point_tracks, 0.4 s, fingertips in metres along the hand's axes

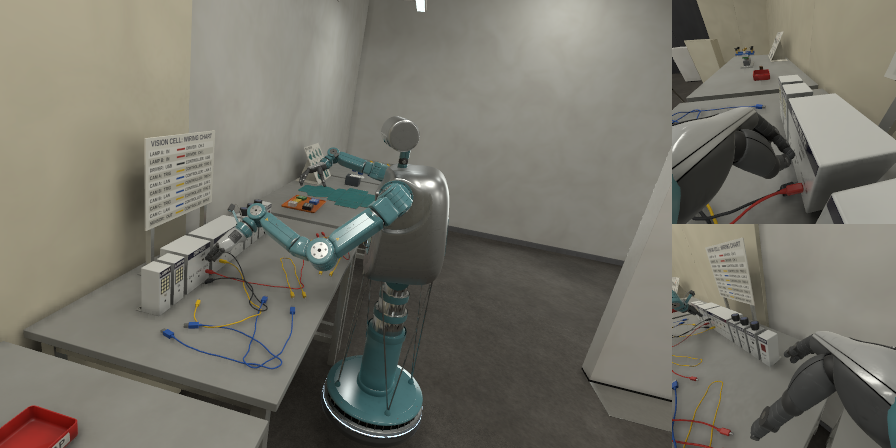R -118 -209 2064, -2 92 -39, -98 -9 -17, 96, tips 15 -12 123, 21 106 124, 4 106 125. L -432 117 1356, -72 64 27, 7 -33 94, 0, tips 10 -47 121, 20 -49 122, 6 -44 67. Base. Camera 694, 14 -94 -31
0: (313.3, 162.7, 2.111)
1: (323.3, 183.8, 2.074)
2: (301.1, 181.3, 2.054)
3 thumb: (0.015, -0.012, 0.123)
4 index: (0.021, 0.106, 0.124)
5 middle: (0.004, 0.106, 0.125)
10: (231.0, 235.2, 1.323)
11: (209.1, 256.1, 1.365)
12: (206.9, 258.5, 1.347)
13 thumb: (0.010, -0.047, 0.121)
14 index: (0.020, -0.049, 0.122)
15 middle: (0.006, -0.044, 0.067)
base: (0.000, 0.000, 0.000)

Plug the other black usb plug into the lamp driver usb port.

0: (313.3, 162.7, 2.112)
1: (323.3, 183.9, 2.074)
2: (301.2, 181.4, 2.055)
10: (233.0, 235.3, 1.321)
11: (211.1, 256.2, 1.364)
12: (208.9, 258.6, 1.345)
13 thumb: (0.015, -0.038, 0.124)
14 index: (0.016, -0.056, 0.125)
15 middle: (0.006, -0.043, 0.075)
